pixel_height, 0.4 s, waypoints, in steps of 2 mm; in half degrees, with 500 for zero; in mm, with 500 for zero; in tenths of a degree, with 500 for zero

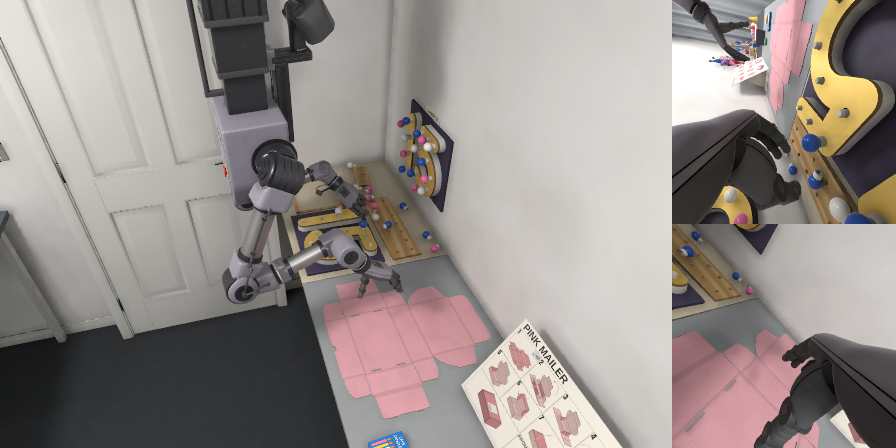R 114 1118 1041, 4 99 -11, 92 0 39, 96, tips 15 -12 123, 26 105 124, 5 106 125, -16 106 122, -40 102 103. L 86 1158 1516, 68 70 23, -32 0 95, 40, tips 15 -19 124, 23 -74 125, 5 -74 126, -11 -40 66, -27 -38 59. Base. Camera 2082, -1 63 78, 100 2 0

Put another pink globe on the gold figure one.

R377288482t500500500 L366195461492476507501t500500500i500500500m500500500r500500500l500500500 B500500500
